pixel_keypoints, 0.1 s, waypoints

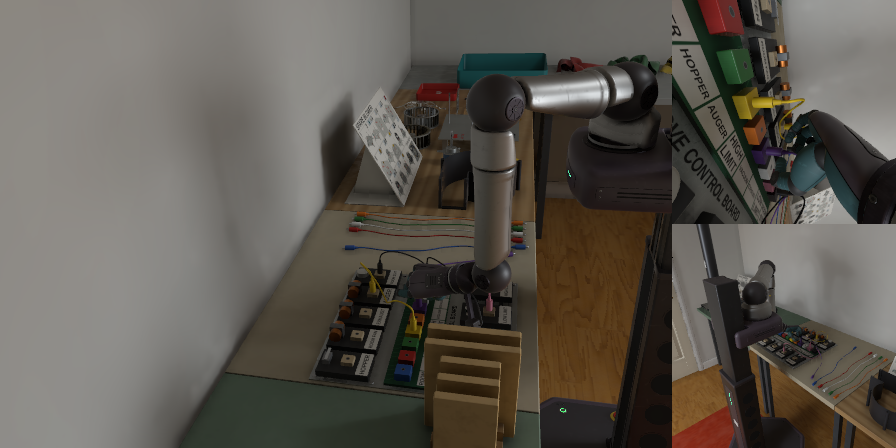R 191 166 1467, -2 29 96, -100 -7 0, 13, tips 17 27 107, 17 67 108, 6 43 77, -10 40 68, -21 39 60. Base. Camera 885, -6 -89 -46

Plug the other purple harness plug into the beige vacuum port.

R601535479595570476578571472t500499500i500500500m500500499r500500498l501500499 B499500500
